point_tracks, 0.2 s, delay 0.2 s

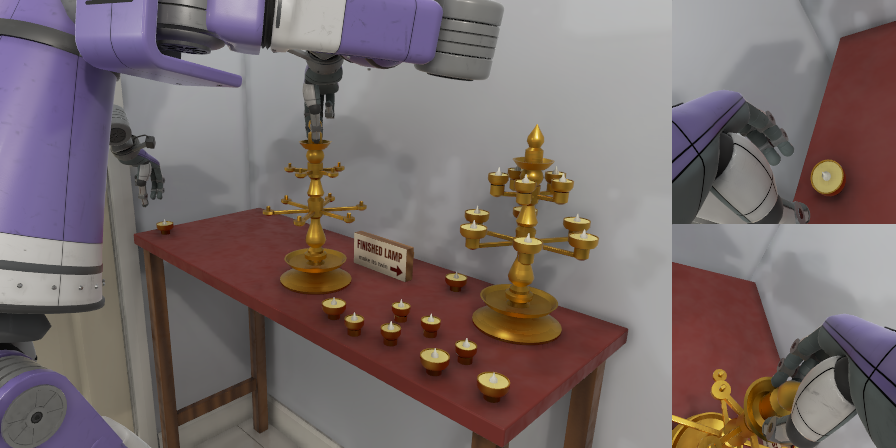R -39 -170 1038, 0 96 29, -7 -29 95, 28, tips 15 25 125, 24 68 125, 6 69 125, -10 40 65. L -458 -66 1372, 0 94 33, -13 33 -94, 46, tips 15 -16 125, 24 -78 125, 6 -77 125, -10 -40 66. Base. Camera 431, 1 -96 -29
0: (313.7, 65.7, 1.003)
1: (314.6, 134.1, 1.015)
2: (313.7, 130.7, 1.061)
3: (0.015, 0.025, 0.125)
4: (0.024, 0.068, 0.125)
5: (0.006, 0.069, 0.125)
6: (-0.010, 0.040, 0.065)
10: (144.1, 148.5, 1.333)
11: (143.6, 200.3, 1.341)
12: (155.4, 192.8, 1.403)
13: (0.015, -0.016, 0.125)
14: (0.024, -0.078, 0.125)
15: (0.006, -0.077, 0.125)
16: (-0.010, -0.040, 0.066)
base: (0.000, 0.000, 0.000)

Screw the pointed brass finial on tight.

0: (314.1, 65.9, 1.003)
1: (314.6, 134.0, 1.020)
2: (313.8, 131.1, 1.057)
3: (0.015, 0.031, 0.125)
4: (0.024, 0.064, 0.126)
5: (0.006, 0.064, 0.125)
10: (144.1, 148.6, 1.333)
11: (143.6, 200.4, 1.341)
12: (155.4, 192.9, 1.403)
14: (0.024, -0.078, 0.126)
15: (0.006, -0.078, 0.125)
16: (-0.010, -0.040, 0.065)
